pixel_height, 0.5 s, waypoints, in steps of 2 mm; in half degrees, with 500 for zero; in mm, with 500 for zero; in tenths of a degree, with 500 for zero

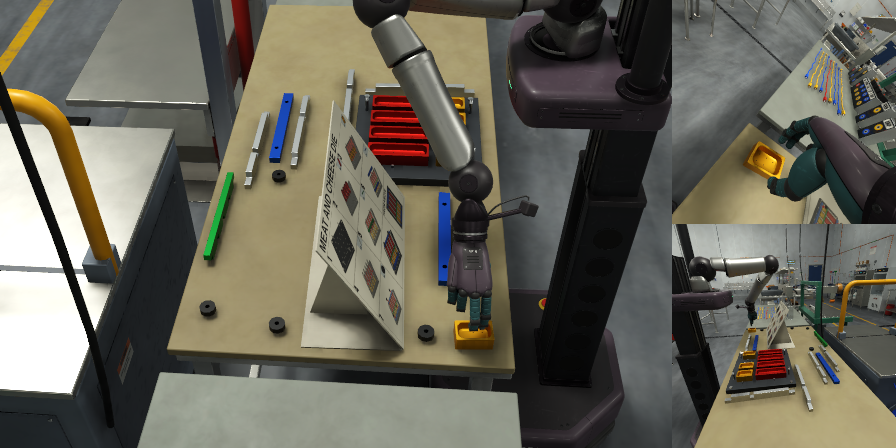R 217 1126 929, 1 100 1, -3 1 -100, 53, tips 15 13 124, 24 81 126, 7 81 125, -10 40 66, -22 39 59. Base. Camera 2058, -2 70 72, 100 3 0

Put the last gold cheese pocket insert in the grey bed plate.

R474328441499500501500t500500500i500500500m500500500r500500500l500500500 B500500500
